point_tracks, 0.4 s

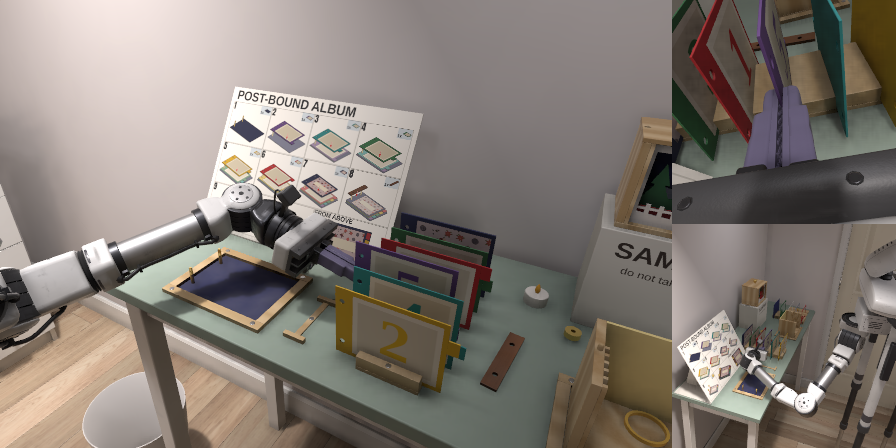R 33 75 678, 84 46 -30, -50 41 -76, 1. Base. Camera 468, 1 -88 -48
0: (292.5, 235.3, 0.714)
1: (359.7, 268.7, 0.686)
2: (353.2, 275.7, 0.670)
base: (0.000, 0.000, 0.000)

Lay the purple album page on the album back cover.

0: (245.2, 211.4, 0.746)
1: (307.6, 242.3, 0.718)
2: (300.7, 248.0, 0.702)
